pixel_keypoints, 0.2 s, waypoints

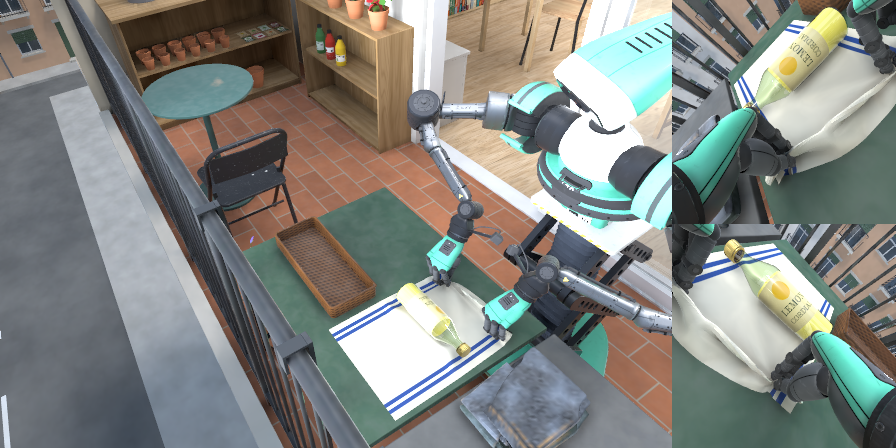R 309 164 1381, 9 74 67, -75 49 -44, 0, tips 13 37 125, 24 45 124, 6 48 126, -10 40 61, -21 39 55. L 405 267 1257, 8 72 69, 93 -30 21, 0, tips 14 -35 126, 21 -48 125, 4 -46 125, -12 -47 122, -27 -48 109. Base. Camera 1093, -8 -73 -68

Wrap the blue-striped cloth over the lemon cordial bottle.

R609542502610582503603590501t507541478i493486492m497481488r500501497l500500498 L661612502657653502651657502t505460480i498519491m501509495r500500500l500499500 B500500500
